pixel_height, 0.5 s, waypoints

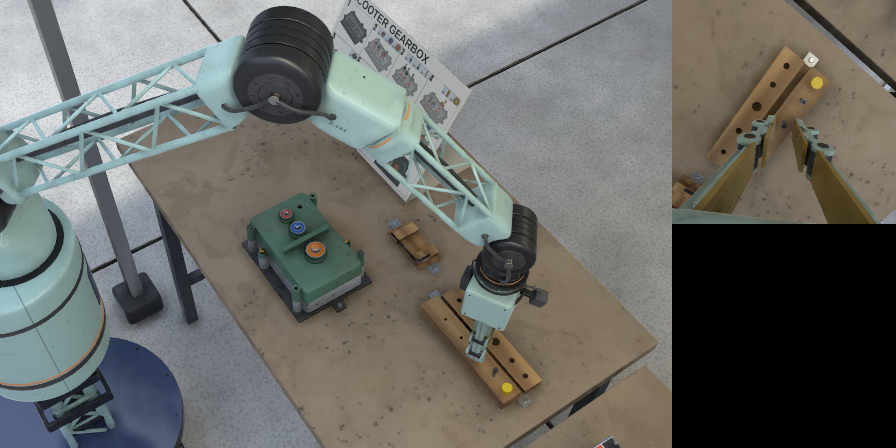R 276 1467 828, -1 100 0, -46 0 -89, 29. Camera 1547, 0 80 60, 100 0 0

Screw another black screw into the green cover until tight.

R479345070500500500500
